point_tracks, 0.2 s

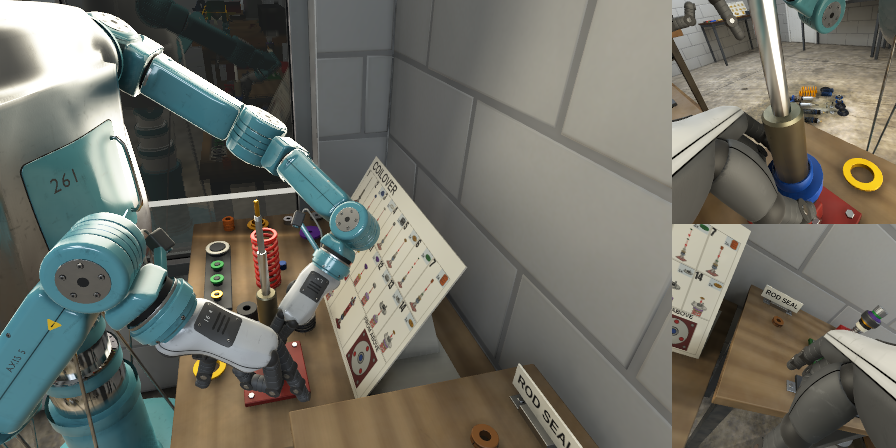R -94 183 492, 2 78 62, 99 8 -14, 72, tips 15 -12 123, 16 105 124, 6 44 74. L -105 178 725, -51 67 54, 23 -50 84, 34, tips 16 -13 125, 16 -81 125, 6 -44 65. Base. Camera 1329, 0 -86 -51
0: (233.7, 316.6, 0.417)
1: (212.9, 380.1, 0.498)
2: (291.2, 391.2, 0.485)
3: (0.015, -0.012, 0.123)
4: (0.016, 0.105, 0.124)
5: (0.006, 0.044, 0.074)
10: (306.6, 287.6, 0.661)
11: (277.5, 319.0, 0.748)
12: (266.1, 341.9, 0.703)
13: (0.016, -0.013, 0.125)
14: (0.016, -0.081, 0.125)
15: (0.006, -0.044, 0.065)
base: (0.000, 0.000, 0.000)

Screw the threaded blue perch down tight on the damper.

0: (233.6, 316.6, 0.417)
1: (212.9, 380.0, 0.498)
2: (290.9, 391.0, 0.485)
4: (0.016, 0.106, 0.124)
10: (303.4, 292.0, 0.652)
11: (279.8, 319.5, 0.747)
12: (263.3, 340.6, 0.705)
13: (0.016, -0.012, 0.125)
14: (0.016, -0.082, 0.125)
15: (0.006, -0.044, 0.067)
